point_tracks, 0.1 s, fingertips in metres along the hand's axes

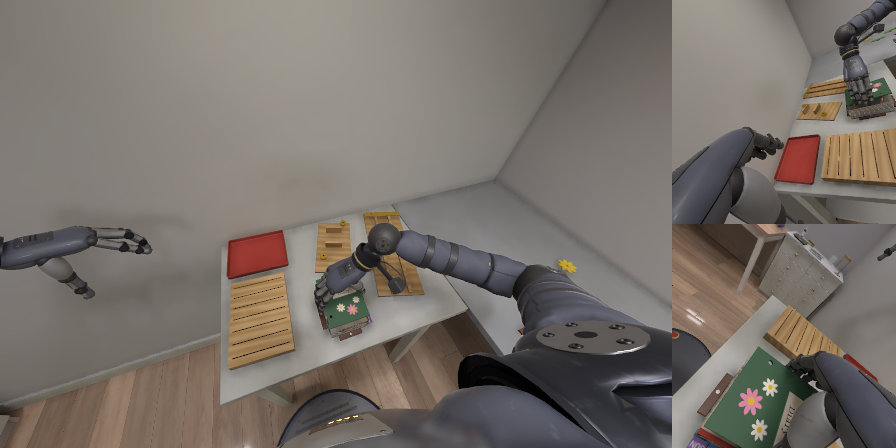R 17 203 613, 1 69 72, -95 24 -21, 96, tips 15 -13 122, 21 108 123, 4 108 125, -13 108 121, -28 101 104. L -435 91 445, 23 60 77, -64 69 -35, 96, tips 15 12 123, 21 -106 124, 4 -106 125, -13 -107 122, -28 -104 102. Base. Camera 671, 0 -68 -74
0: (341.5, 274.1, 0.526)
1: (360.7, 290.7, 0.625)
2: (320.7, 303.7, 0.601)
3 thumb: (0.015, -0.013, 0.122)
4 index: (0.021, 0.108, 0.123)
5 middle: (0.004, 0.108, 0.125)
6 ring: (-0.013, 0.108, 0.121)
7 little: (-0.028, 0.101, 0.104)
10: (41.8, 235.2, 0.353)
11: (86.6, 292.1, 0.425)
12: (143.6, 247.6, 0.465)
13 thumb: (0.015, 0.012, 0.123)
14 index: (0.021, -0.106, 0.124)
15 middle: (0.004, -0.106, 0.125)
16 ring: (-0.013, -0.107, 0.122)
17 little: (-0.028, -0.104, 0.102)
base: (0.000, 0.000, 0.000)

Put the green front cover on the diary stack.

0: (341.8, 274.8, 0.527)
1: (359.7, 291.3, 0.627)
2: (321.6, 303.5, 0.603)
3 thumb: (0.014, -0.005, 0.124)
4 index: (0.021, 0.103, 0.125)
5 middle: (0.004, 0.105, 0.125)
7 little: (-0.028, 0.102, 0.103)
